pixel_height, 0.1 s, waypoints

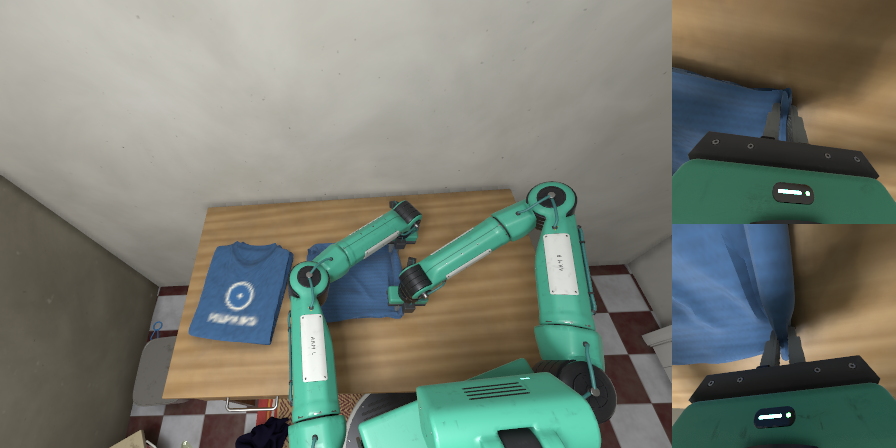R 124 1030 342, -11 99 0, 99 11 2, 12. L 123 1029 552, -11 99 0, 99 11 1, 12. Base. Camera 1049, -7 84 54, 100 8 0

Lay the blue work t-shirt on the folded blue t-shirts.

R398306017499500499493 L392248016500500500493 B500500500
